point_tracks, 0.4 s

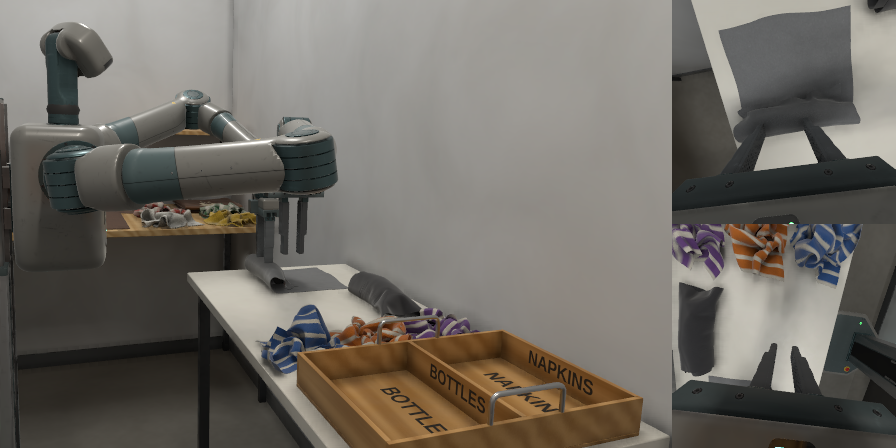R -99 55 1458, -4 99 16, -92 3 -39, 26. L -200 88 1798, -4 99 16, 37 16 -92, 70. Base. Camera 445, 4 -99 -16
0: (292.6, 194.7, 1.440)
1: (300.7, 246.9, 1.467)
2: (281.5, 247.7, 1.449)
10: (264.2, 212.1, 1.779)
11: (267.9, 258.0, 1.757)
12: (259.4, 251.3, 1.839)
base: (0.000, 0.000, 0.000)

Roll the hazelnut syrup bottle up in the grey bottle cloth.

0: (292.7, 194.7, 1.440)
1: (300.8, 246.9, 1.467)
2: (281.5, 247.7, 1.449)
10: (273.3, 212.9, 1.789)
11: (277.0, 258.6, 1.767)
12: (268.1, 251.8, 1.850)
